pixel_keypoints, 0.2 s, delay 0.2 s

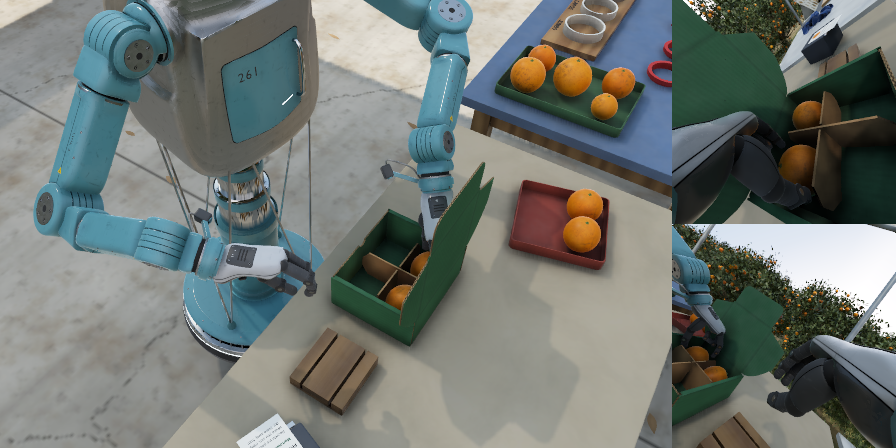R -59 101 985, 57 53 62, 80 -20 -56, 20, tips 15 30 124, 24 64 125, 6 64 125. L 185 68 1190, 5 74 67, -14 -66 74, 46, tips 16 -4 125, 15 -86 125, 6 -44 63. Base. Camera 1812, 1 -66 -75

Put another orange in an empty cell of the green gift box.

R413536500454595499471590502t500501500i500500500m500500500 L596426488588483491598519487t499501500i500496500m500501509
